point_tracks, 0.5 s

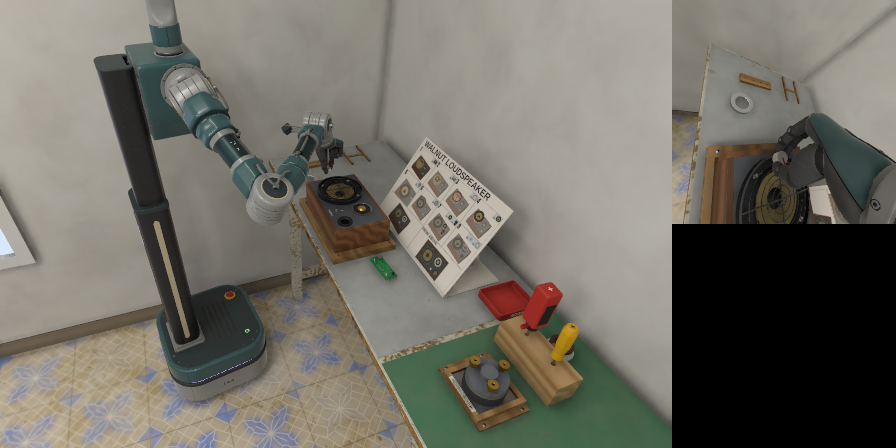R -30 -185 1432, 7 81 58, 24 -58 78, 13, tips 15 31 124, 24 58 126, 6 61 125, -11 43 56, -22 42 51. Base. Camera 898, 3 -79 -62
0: (323.0, 132.3, 1.362)
1: (324.6, 168.9, 1.419)
2: (327.2, 164.0, 1.445)
3: (0.015, 0.031, 0.124)
4: (0.024, 0.058, 0.126)
5: (0.006, 0.061, 0.125)
6: (-0.011, 0.043, 0.056)
7: (-0.022, 0.042, 0.051)
base: (0.000, 0.000, 0.000)

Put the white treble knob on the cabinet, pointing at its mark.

0: (325.5, 140.1, 1.321)
1: (328.9, 175.7, 1.387)
2: (328.2, 172.5, 1.403)
3: (0.016, 0.044, 0.120)
4: (0.023, 0.051, 0.123)
5: (0.006, 0.055, 0.122)
6: (-0.011, 0.044, 0.055)
7: (-0.021, 0.041, 0.051)
